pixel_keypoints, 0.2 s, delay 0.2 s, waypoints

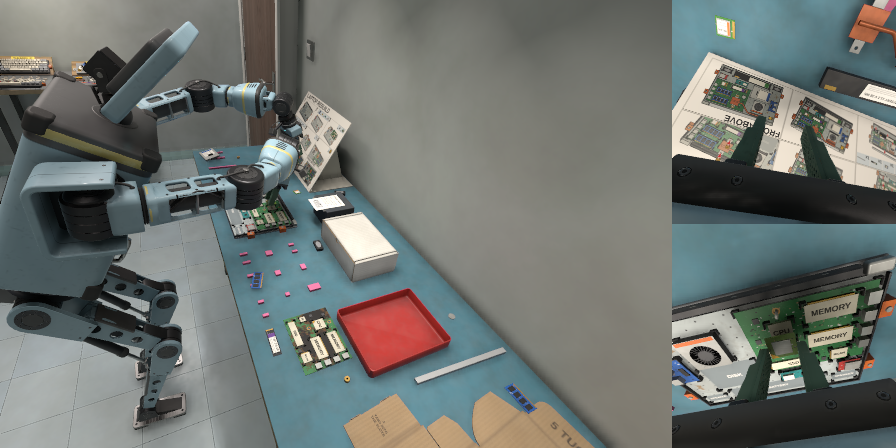R -242 -91 1228, -37 83 43, 43 56 -71, 32. L -166 -313 1421, 17 69 70, -56 -52 64, 43. Base. Camera 713, 9 -81 -58

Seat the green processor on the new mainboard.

R443420503433462494435466513 L453351499457385500464393500 B500500500
